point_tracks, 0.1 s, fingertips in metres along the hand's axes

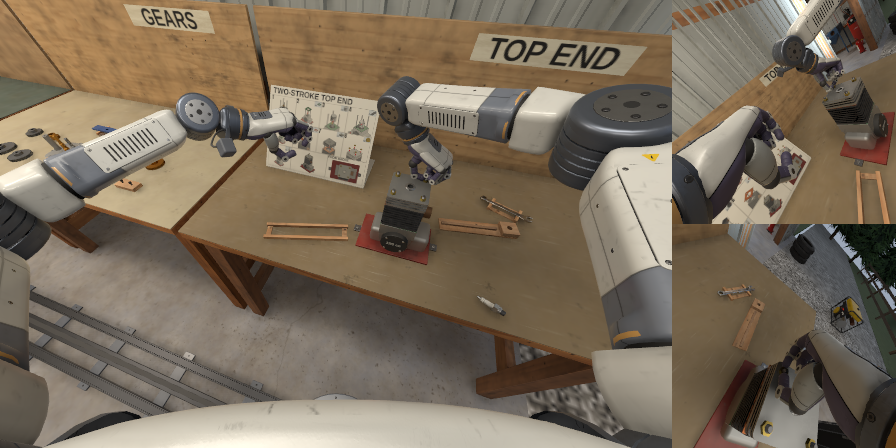R 233 -108 631, 0 64 77, 94 26 -22, 2, tips 15 34 106, 19 58 108, 7 45 63, -10 42 56, -22 42 51. L -85 -178 589, 45 38 81, -77 62 14, 10, tips 18 -29 106, 18 -65 108, 6 -44 74, -10 -40 66, -21 -39 59. Base. Head 0 50. Camera 632, 0 -64 -77
0: (440.3, 139.9, 0.539)
1: (420.5, 180.6, 0.634)
2: (429.3, 182.6, 0.629)
3 thumb: (0.015, 0.034, 0.106)
4 index: (0.019, 0.058, 0.108)
5 middle: (0.007, 0.045, 0.063)
6 ring: (-0.010, 0.042, 0.056)
7 little: (-0.022, 0.042, 0.051)
10: (266.8, 112.7, 0.492)
11: (295.4, 153.8, 0.591)
12: (304.8, 145.6, 0.587)
13 thumb: (0.018, -0.029, 0.106)
14 index: (0.018, -0.065, 0.108)
15 middle: (0.006, -0.044, 0.074)
16 ring: (-0.010, -0.040, 0.066)
17 little: (-0.021, -0.039, 0.059)
base: (0.000, 0.000, 0.000)
head: (-0.001, 0.880)

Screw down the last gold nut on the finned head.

0: (440.6, 140.5, 0.538)
1: (421.5, 180.7, 0.634)
2: (428.7, 183.8, 0.626)
3 thumb: (0.020, 0.052, 0.096)
4 index: (0.022, 0.039, 0.096)
5 middle: (0.007, 0.045, 0.062)
6 ring: (-0.010, 0.042, 0.057)
7 little: (-0.021, 0.042, 0.051)
10: (267.0, 112.7, 0.491)
11: (295.6, 153.9, 0.590)
12: (305.1, 145.6, 0.586)
head: (-0.002, 0.879)
